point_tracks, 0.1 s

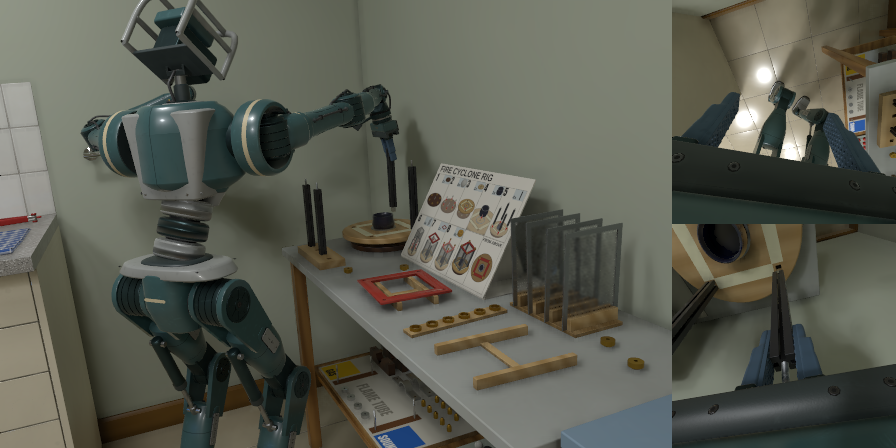R 184 -225 1891, 27 92 29, -35 -19 92, 20. L -462 -210 1845, 8 97 23, 99 -4 -15, 91. Base. Camera 1251, -8 -97 -23
0: (381.3, 120.8, 1.856)
1: (392.9, 156.1, 1.872)
2: (387.6, 155.2, 1.909)
10: (188.1, 121.2, 1.817)
11: (209.4, 157.4, 1.836)
12: (177.1, 159.5, 1.853)
base: (0.000, 0.000, 0.000)

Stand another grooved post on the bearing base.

0: (381.7, 126.9, 1.861)
1: (392.0, 161.7, 1.886)
2: (389.4, 161.2, 1.905)
